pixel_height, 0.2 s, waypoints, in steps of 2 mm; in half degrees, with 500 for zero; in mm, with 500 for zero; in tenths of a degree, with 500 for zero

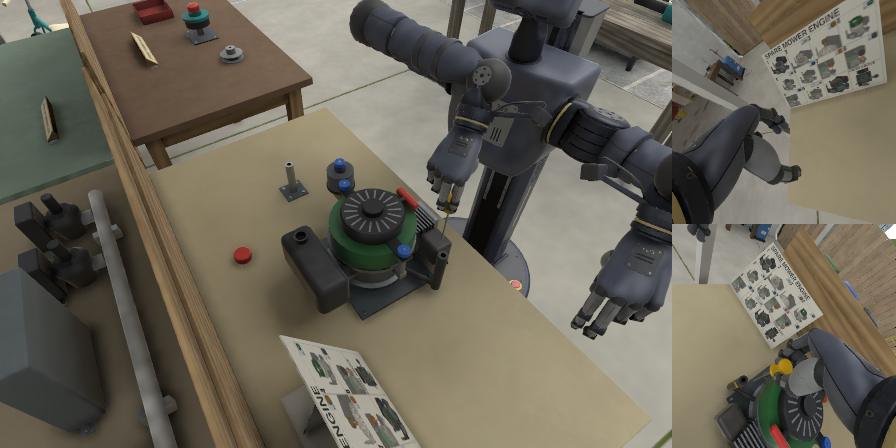R 195 569 529, -5 100 -3, -52 -5 -86, 8, tips 16 35 124, 24 60 125, 6 58 125, -10 43 56, -22 41 51. L 364 567 301, 0 100 0, 57 0 82, 63, tips 15 -8 124, 24 -85 125, 6 -85 125, -10 -40 66, -21 -39 60. Base. Camera 1639, -3 76 65, 100 4 0

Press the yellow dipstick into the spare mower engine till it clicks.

R453213522499496500492t503524490i497486494m500491496r500499500l500500500 L589305536t500500500i500500500m500499500r500500500l500500500 B500500500
